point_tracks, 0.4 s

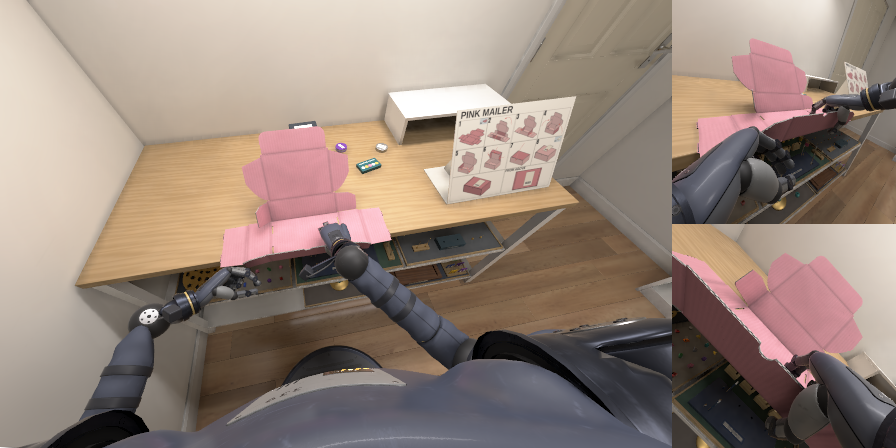R -19 66 697, -1 36 93, -36 -87 33, 57, tips 15 13 124, 23 86 125, 6 84 125, -9 41 64, -21 39 59. L -225 173 616, 79 33 52, -9 90 -42, 6, tips 15 -36 124, 24 -57 125, 6 -57 125, -10 -40 66, -22 -39 60. Base. Head -10 55. Camera 1413, 0 -58 -81
0: (328.0, 231.9, 0.585)
1: (333.3, 255.7, 0.685)
2: (324.6, 233.2, 0.710)
3: (0.015, 0.013, 0.124)
4: (0.023, 0.086, 0.125)
5: (0.006, 0.084, 0.125)
6: (-0.009, 0.041, 0.064)
7: (-0.021, 0.039, 0.059)
10: (205.7, 277.4, 0.553)
11: (252.0, 290.8, 0.611)
12: (254.3, 281.3, 0.622)
13: (0.015, -0.036, 0.124)
14: (0.024, -0.057, 0.125)
15: (0.006, -0.057, 0.125)
16: (-0.010, -0.040, 0.066)
17: (-0.022, -0.039, 0.060)
base: (0.000, 0.000, 0.000)
head: (-0.176, 0.951)

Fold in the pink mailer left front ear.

0: (328.1, 232.9, 0.594)
1: (334.2, 257.7, 0.690)
2: (325.2, 234.9, 0.719)
3: (0.015, 0.011, 0.124)
4: (0.023, 0.084, 0.125)
5: (0.006, 0.083, 0.125)
7: (-0.021, 0.039, 0.058)
10: (205.1, 272.8, 0.557)
11: (251.2, 286.6, 0.615)
12: (253.5, 277.3, 0.626)
13: (0.015, -0.037, 0.124)
15: (0.006, -0.058, 0.126)
16: (-0.010, -0.040, 0.067)
17: (-0.021, -0.039, 0.060)
